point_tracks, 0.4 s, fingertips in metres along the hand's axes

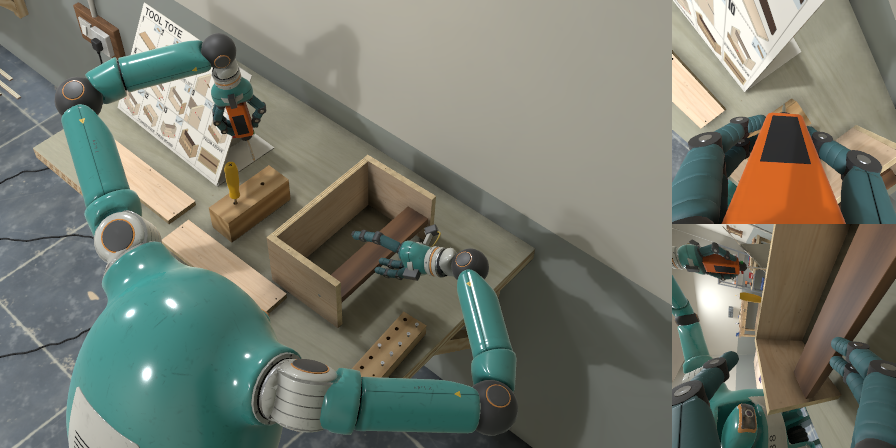R 74 57 1868, -79 -11 60, 45 56 70, 102, tips 0 -60 145, 12 59 146, -12 60 146. L -212 -226 2032, 12 56 82, 98 -18 -2, 35, tips 0 26 145, 12 -26 146, -12 -26 146. Base. Camera 1605, -3 -65 -76
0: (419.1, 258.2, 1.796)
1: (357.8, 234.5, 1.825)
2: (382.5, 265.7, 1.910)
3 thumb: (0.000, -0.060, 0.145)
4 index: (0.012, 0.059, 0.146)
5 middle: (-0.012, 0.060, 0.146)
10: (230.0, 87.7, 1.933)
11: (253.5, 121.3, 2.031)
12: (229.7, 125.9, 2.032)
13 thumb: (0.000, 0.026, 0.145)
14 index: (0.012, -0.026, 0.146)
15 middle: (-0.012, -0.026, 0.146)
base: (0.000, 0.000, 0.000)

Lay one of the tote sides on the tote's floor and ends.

0: (370.7, 218.0, 1.752)
1: (306.8, 224.3, 1.796)
2: (349.9, 240.8, 1.872)
4 index: (0.012, 0.058, 0.146)
5 middle: (-0.012, 0.058, 0.146)
10: (229.9, 87.4, 1.932)
11: (250.1, 121.7, 2.030)
12: (232.9, 125.0, 2.031)
13 thumb: (0.000, -0.011, 0.127)
14 index: (0.012, 0.003, 0.136)
15 middle: (-0.012, 0.005, 0.133)
